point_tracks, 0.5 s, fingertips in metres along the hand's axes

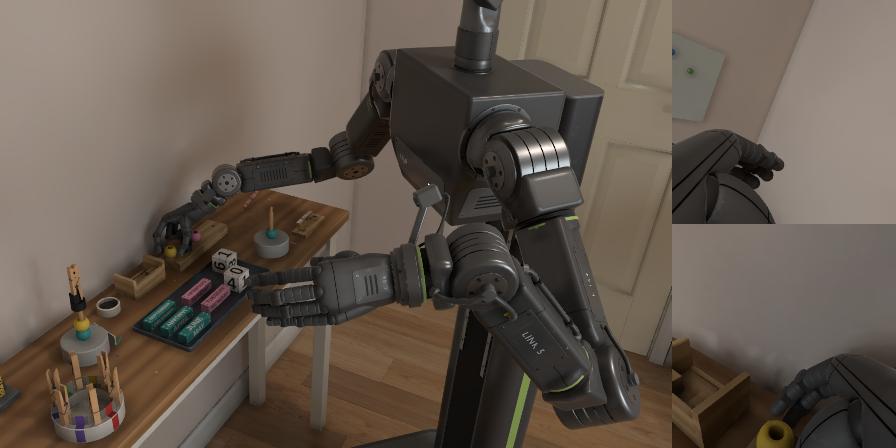R -374 58 1507, -16 98 -7, -98 -15 15, 34, tips 12 16 104, 20 63 105, 6 62 105, -9 34 55, -18 33 50. L -51 54 715, -77 2 64, 62 -20 76, 81, tips 13 10 103, 18 -89 104, 3 -89 105, -11 -90 102, -24 -88 86. Base. Camera 853, 5 -87 -49
0: (179.1, 196.6, 1.516)
1: (181.0, 250.3, 1.503)
2: (158.7, 246.8, 1.511)
3 thumb: (0.012, 0.016, 0.104)
4 index: (0.020, 0.063, 0.105)
5 middle: (0.006, 0.062, 0.105)
6 ring: (-0.009, 0.034, 0.055)
7 little: (-0.018, 0.033, 0.050)
10: (377.6, 276.2, 0.639)
11: (317.2, 261.6, 0.753)
12: (253.7, 285.3, 0.677)
13 thumb: (0.013, 0.010, 0.103)
14 index: (0.018, -0.089, 0.104)
15 middle: (0.003, -0.089, 0.105)
16 ring: (-0.011, -0.090, 0.102)
17 little: (-0.024, -0.088, 0.086)
base: (0.000, 0.000, 0.000)

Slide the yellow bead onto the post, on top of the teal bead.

0: (179.8, 196.4, 1.516)
1: (181.4, 250.1, 1.504)
2: (159.7, 246.6, 1.511)
3 thumb: (0.012, 0.017, 0.104)
4 index: (0.020, 0.061, 0.105)
5 middle: (0.006, 0.061, 0.105)
7 little: (-0.017, 0.033, 0.050)
10: (377.8, 276.0, 0.639)
11: (317.3, 261.4, 0.754)
12: (253.9, 285.1, 0.677)
